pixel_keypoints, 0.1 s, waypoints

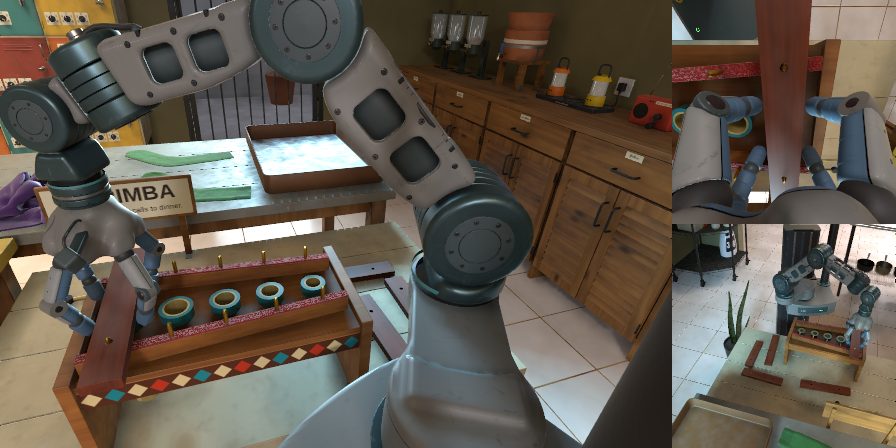R -303 108 543, -2 87 50, -89 -25 39, 79, tips 0 -49 157, 48 0 157, 0 49 157, -48 0 157. Base. Camera 1302, 2 -87 -49

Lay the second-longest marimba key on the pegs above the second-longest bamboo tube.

R259503500309632498260596502t500498499i504500500m500502500r496500500 B500500501
